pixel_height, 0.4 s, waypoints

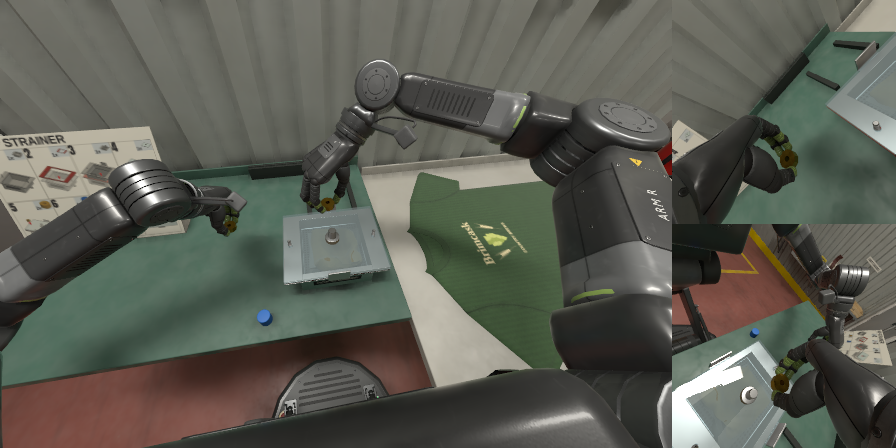R -17 336 336, -1 100 1, -87 0 -49, 22, tips 15 28 124, 24 64 125, 6 65 125, -10 42 56, -22 42 51. L -250 407 332, -8 100 0, -1 0 -100, 21, tips 15 -27 124, 24 -65 125, 6 -63 124, -10 -43 56, -22 -42 51. Base. Head -9 49. Camera 555, 0 77 63, 100 0 0

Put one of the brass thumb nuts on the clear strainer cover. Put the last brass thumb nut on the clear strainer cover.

R364206194499438499486t501514496i499493498m500493497r500500500l501499500 L277228147499459500485t502487497i499508498m500504499r500500500l501500500 B500500500
